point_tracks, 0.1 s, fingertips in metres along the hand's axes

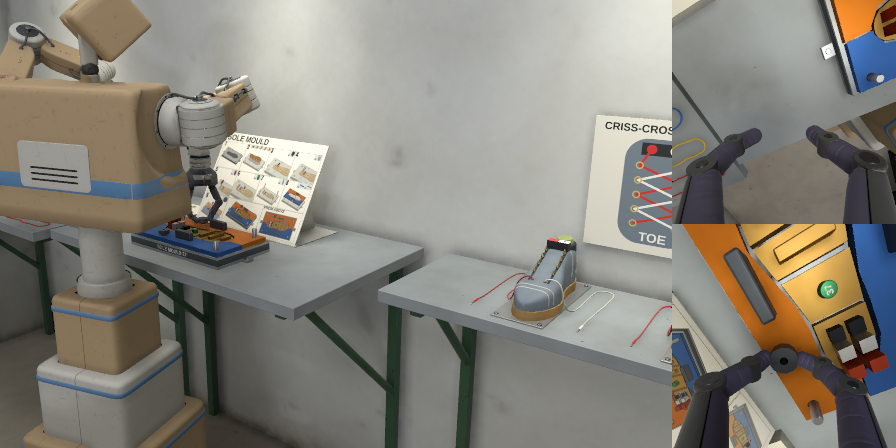R -381 -19 1984, 0 96 28, -93 10 -36, 21, tips 0 -19 146, 0 19 146. L -646 -131 2008, 0 96 28, 49 24 -84, 45, tips 0 31 146, 0 -31 146. Base. Camera 593, 0 -96 -28
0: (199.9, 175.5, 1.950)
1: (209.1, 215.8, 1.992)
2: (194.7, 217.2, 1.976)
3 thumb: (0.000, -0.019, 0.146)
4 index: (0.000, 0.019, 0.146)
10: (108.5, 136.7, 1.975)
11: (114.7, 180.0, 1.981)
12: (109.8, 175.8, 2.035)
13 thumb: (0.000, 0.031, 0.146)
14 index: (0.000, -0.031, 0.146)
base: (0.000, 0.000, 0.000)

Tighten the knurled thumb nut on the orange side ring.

0: (199.6, 175.2, 1.950)
1: (206.3, 216.4, 1.982)
2: (197.2, 216.1, 1.985)
3 thumb: (0.000, 0.003, 0.136)
4 index: (0.000, -0.012, 0.131)
10: (108.5, 136.7, 1.975)
11: (114.6, 180.1, 1.981)
12: (109.7, 175.8, 2.035)
